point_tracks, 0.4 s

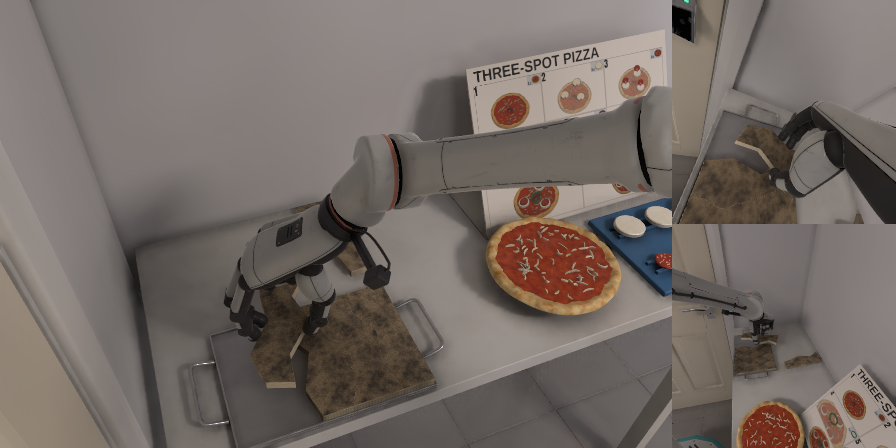R -70 143 816, 1 73 68, -100 0 2, 54, tips 22 33 176, 33 112 178, 9 105 177, -15 61 80, -31 60 72. Base. Camera 726, -1 -74 -68
0: (278.9, 265.8, 0.735)
1: (311.3, 323.4, 0.816)
2: (259.7, 322.9, 0.817)
3: (0.022, 0.033, 0.176)
4: (0.033, 0.112, 0.178)
5: (0.009, 0.105, 0.177)
6: (-0.015, 0.061, 0.080)
7: (-0.031, 0.060, 0.072)
base: (0.000, 0.000, 0.000)

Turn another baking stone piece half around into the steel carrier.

0: (256.7, 294.3, 0.719)
1: (284.8, 345.4, 0.807)
2: (243.7, 356.7, 0.793)
3: (0.024, 0.061, 0.168)
4: (0.033, 0.098, 0.176)
5: (0.008, 0.091, 0.173)
6: (-0.014, 0.060, 0.079)
